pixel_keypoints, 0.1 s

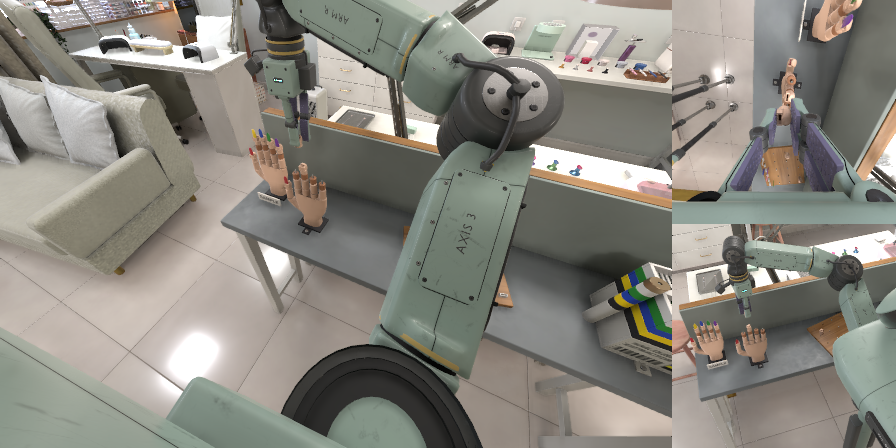R -85 -194 528, 0 66 75, 32 -71 63, 16. Base. Camera 565, 0 -66 -75

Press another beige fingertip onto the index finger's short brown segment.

R444259511450357516456348505
